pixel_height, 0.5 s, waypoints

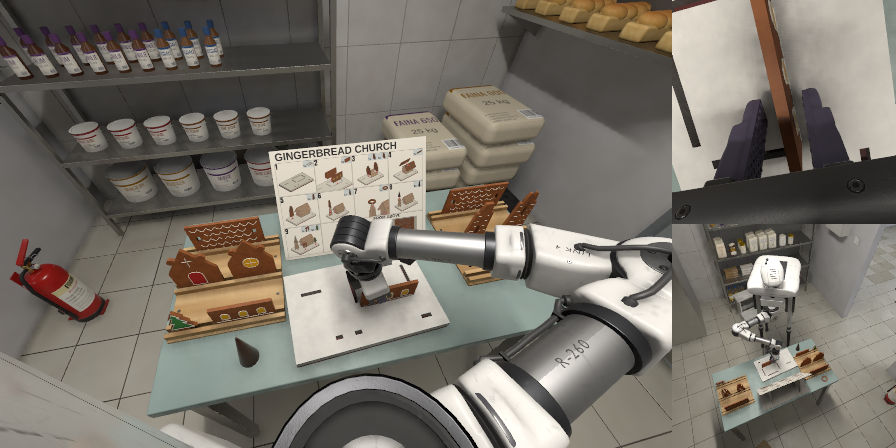R 99 569 317, 32 95 8, 25 0 -97, 28. Base. Head 19 47. Camera 637, 0 73 68, 100 0 0

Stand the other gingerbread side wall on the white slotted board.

R342267146502459498515 B500500500
